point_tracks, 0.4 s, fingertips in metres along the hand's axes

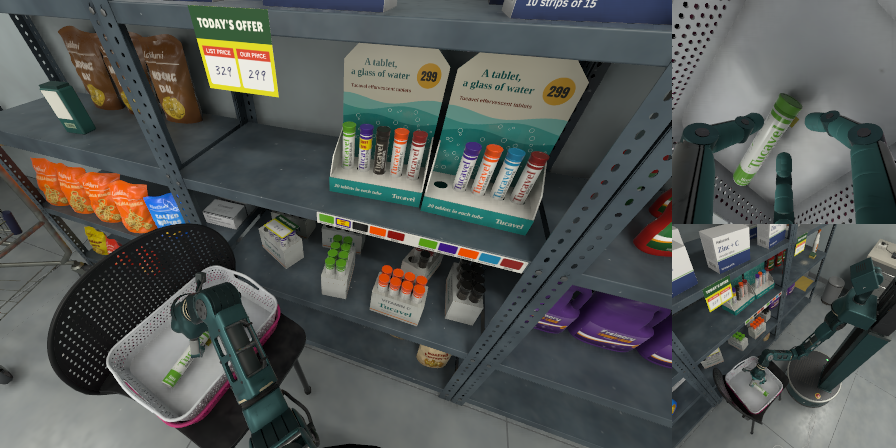R -331 275 727, -20 66 72, 92 38 -11, 50, tips 0 -33 153, 29 17 152, -28 16 152. Base. Head 9 43. Camera 851, 0 -74 -68
0: (194.0, 312.4, 0.640)
1: (189.1, 328.0, 0.731)
2: (213.7, 340.0, 0.723)
3 thumb: (0.000, -0.033, 0.153)
4 index: (0.029, 0.017, 0.152)
5 middle: (-0.028, 0.016, 0.152)
base: (0.000, 0.000, 0.000)
head: (0.161, 0.742)

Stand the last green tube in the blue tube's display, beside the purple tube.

0: (194.0, 314.2, 0.645)
1: (189.1, 329.4, 0.735)
2: (213.6, 341.4, 0.728)
4 index: (0.029, 0.017, 0.153)
5 middle: (-0.029, 0.017, 0.152)
